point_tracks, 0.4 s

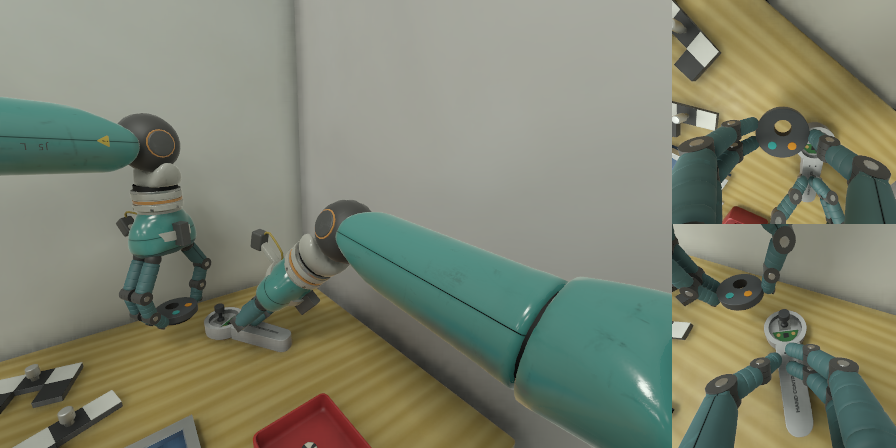R -135 144 447, -63 58 52, 45 -27 85, 3, tips 0 -11 145, 12 9 146, -12 10 147. L -241 121 436, 0 96 29, 38 -27 89, 52, tips 0 35 146, 12 -35 147, -12 -34 147. Base. Camera 1091, 0 -96 -29
0: (290.3, 278.7, 0.385)
1: (242.3, 319.7, 0.437)
2: (252.9, 311.6, 0.457)
3: (0.000, -0.011, 0.145)
4: (0.012, 0.009, 0.146)
5: (-0.012, 0.010, 0.147)
10: (162.5, 227.3, 0.402)
11: (195.4, 291.5, 0.468)
12: (153.8, 316.0, 0.404)
13: (0.000, 0.035, 0.146)
14: (0.012, -0.035, 0.147)
15: (-0.012, -0.034, 0.147)
base: (0.000, 0.000, 0.000)

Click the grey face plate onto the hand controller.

0: (291.7, 286.3, 0.388)
1: (242.8, 328.3, 0.437)
2: (255.8, 318.1, 0.462)
4: (0.012, 0.009, 0.147)
5: (-0.012, 0.020, 0.151)
10: (209.5, 224.2, 0.432)
11: (230.5, 287.1, 0.491)
12: (204.0, 304.2, 0.441)
13: (0.000, 0.030, 0.145)
14: (0.012, -0.030, 0.146)
15: (-0.012, -0.030, 0.146)
